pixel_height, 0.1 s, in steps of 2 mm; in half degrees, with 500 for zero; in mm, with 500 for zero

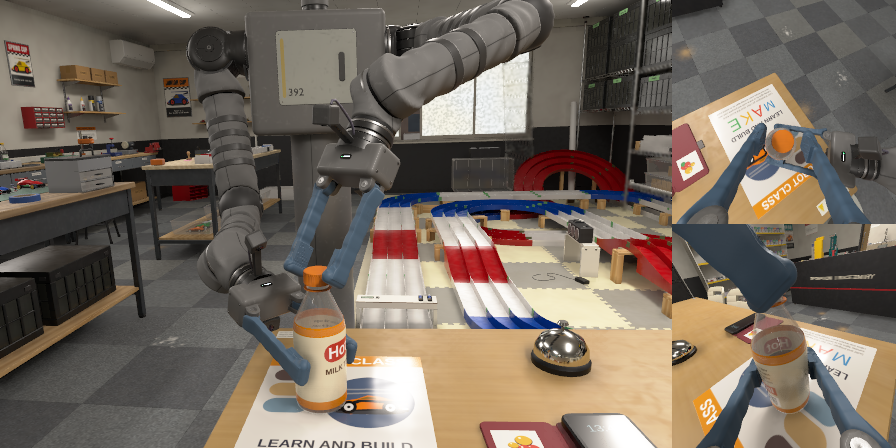R -26 285 541, 62 30 -73, -76 0 -65, 60. L -30 168 545, -40 83 -39, -70 1 72, 54. Camera 1049, -1 21 98, 100 3 0

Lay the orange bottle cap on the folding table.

R322357382500500500495 L315266441500540502500
